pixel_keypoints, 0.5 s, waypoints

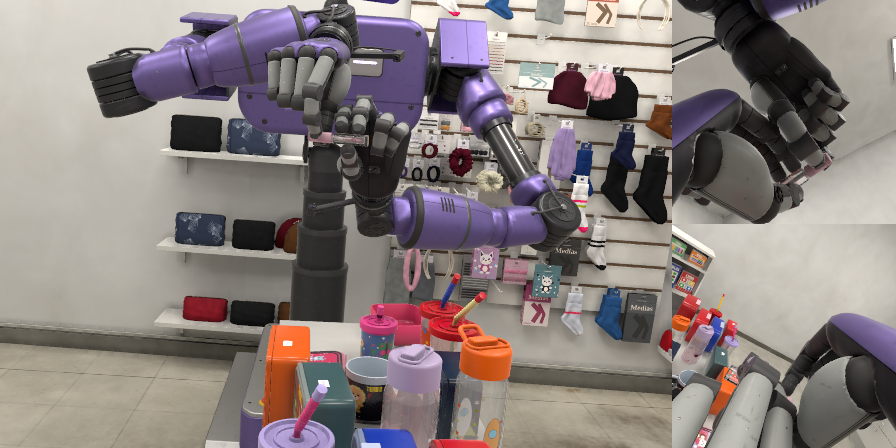R -37 -149 1168, -13 97 -21, -20 -24 -95, 2, tips 28 61 196, 31 101 198, 11 78 113, -17 74 100, -38 72 91. L 25 -151 1177, -16 9 -98, -8 99 10, 14, tips 26 -61 217, 41 -101 219, 11 -101 219, -18 -75 98, -39 -73 89. Camera 455, 7 -98 -20

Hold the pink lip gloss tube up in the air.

R487279500480378505476367494t500490500i498511500m500499507r500499503l500499504 L521376500512381499513364500t501487496i499506498m500506498r500500500l501501500
